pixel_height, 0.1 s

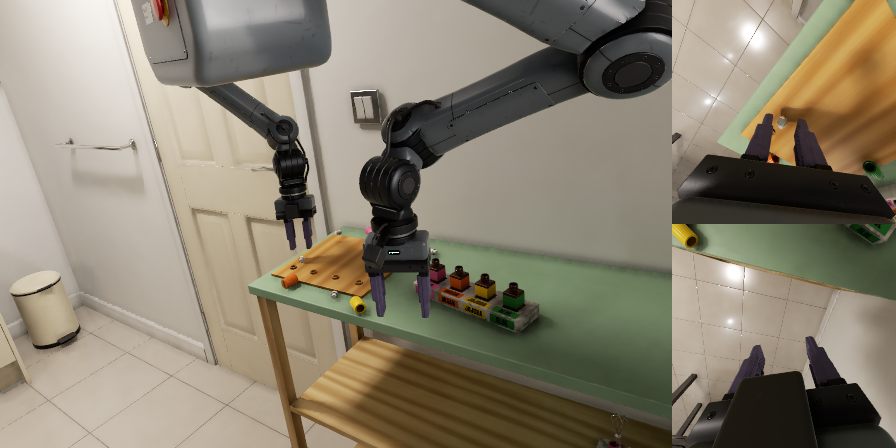R 48 415 678, 0 100 0, 97 0 -26, 60. L -161 484 1155, -2 99 -12, 99 0 -14, 32. Base. Camera 538, -5 36 93, 99 14 0

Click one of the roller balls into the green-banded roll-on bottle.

R402306123 L301249037 B500500500
